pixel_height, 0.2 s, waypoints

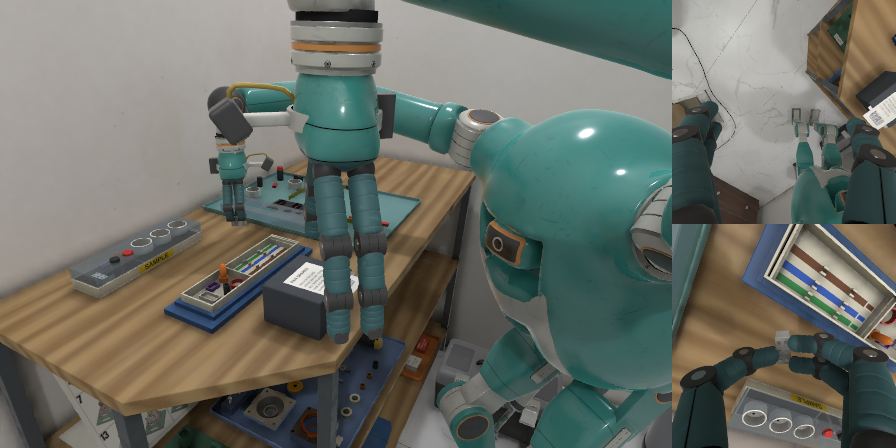R -199 381 834, 5 100 -8, 11 -9 -99, 8, tips 0 -13 130, 12 12 131, -12 12 131. L 1 174 300, 0 100 0, -23 0 97, 126, tips 0 75 145, 12 -74 147, -12 -74 147. Base. Camera 462, 1 42 91, 100 -3 0

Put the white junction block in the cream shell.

R231226084498518499492t500509494i500493496m500493496 L330261288 B500500500
